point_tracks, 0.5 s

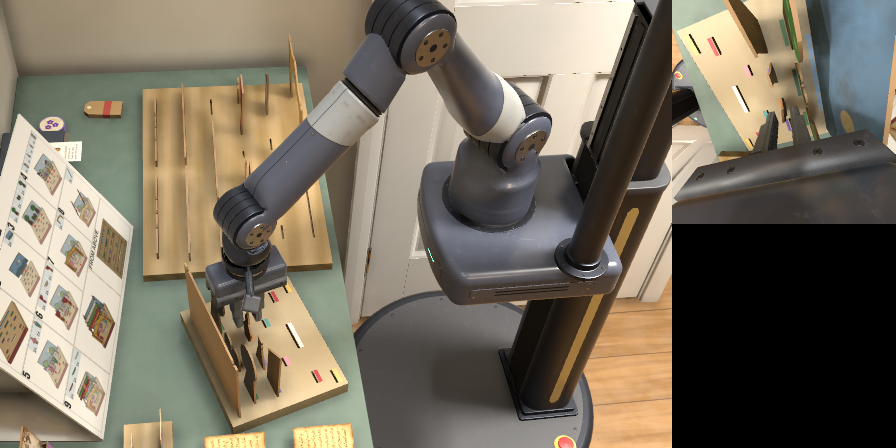R -137 140 1483, -6 67 74, -90 29 -33, 20. Base. Camera 1283, 6 -67 -74
0: (245.2, 264.4, 1.394)
1: (258.2, 310.0, 1.489)
2: (234.1, 318.2, 1.476)
base: (0.000, 0.000, 0.000)

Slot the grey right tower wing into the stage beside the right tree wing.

0: (248.5, 195.5, 1.395)
1: (261.5, 245.7, 1.490)
2: (236.2, 253.2, 1.477)
